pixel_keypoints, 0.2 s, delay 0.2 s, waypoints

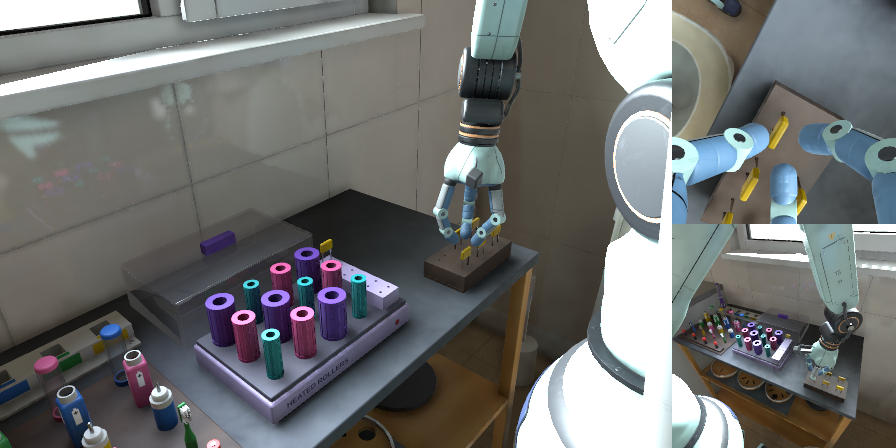R 210 17 862, -4 94 33, -72 -26 65, 23, tips 0 -20 146, 17 10 146, -17 9 147. Base. Camera 1272, -5 -89 -46

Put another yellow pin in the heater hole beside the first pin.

R636410501638522504617513500t500502499i497498499m504498498 B499500500
